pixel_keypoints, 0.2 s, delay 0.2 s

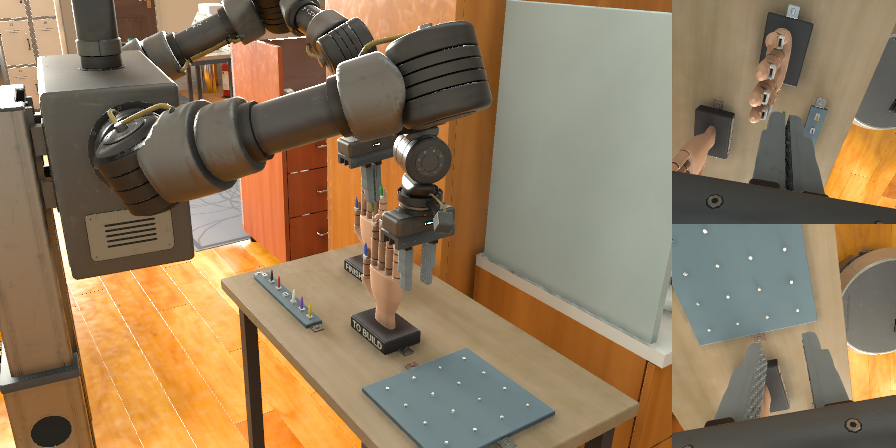R 130 89 1064, 1 92 39, -86 21 -47, 30. L 69 -55 1251, 8 90 43, -86 28 -43, 2. Base. Camera 749, -1 -92 -39

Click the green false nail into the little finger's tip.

R582478500 L552375471550470472562464474 B500500500
